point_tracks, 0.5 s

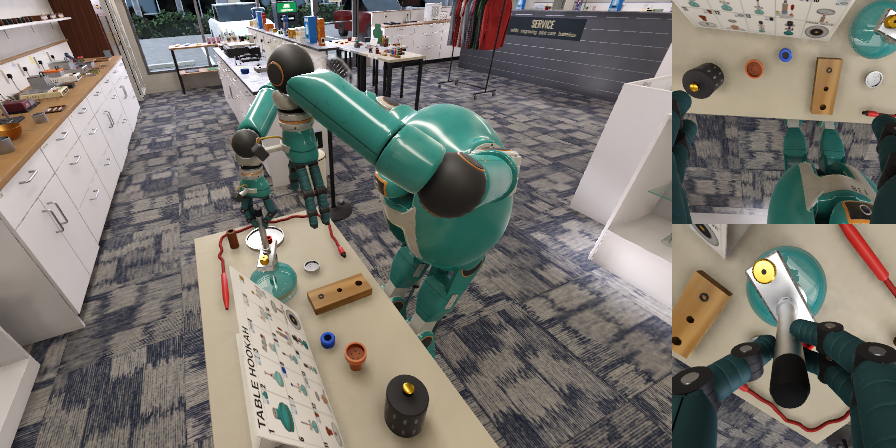R -218 -7 939, 3 83 55, -92 -19 35, 9, tips 0 -13 145, 12 12 146, -12 14 145. L -59 -48 634, 5 81 58, -40 -52 75, 126, tips 0 75 145, 12 -74 147, -12 -74 147. Base. Camera 818, -4 -81 -58
0: (253.3, 183.5, 0.873)
1: (264.4, 221.5, 0.934)
2: (256.2, 219.7, 0.944)
3: (0.000, -0.013, 0.145)
4: (0.012, 0.012, 0.146)
5: (-0.012, 0.014, 0.145)
10: (298.0, 140.0, 0.564)
11: (293.6, 182.8, 0.689)
12: (318.3, 217.4, 0.579)
13: (0.000, 0.075, 0.145)
14: (0.012, -0.074, 0.147)
15: (-0.012, -0.074, 0.147)
base: (0.000, 0.000, 0.000)

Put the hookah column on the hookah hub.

0: (252.8, 184.5, 0.873)
1: (260.2, 223.2, 0.932)
2: (260.4, 219.5, 0.948)
3: (0.000, 0.007, 0.136)
4: (0.012, -0.005, 0.139)
5: (-0.012, -0.002, 0.139)
10: (298.0, 139.6, 0.564)
11: (293.6, 182.6, 0.689)
12: (318.3, 217.1, 0.578)
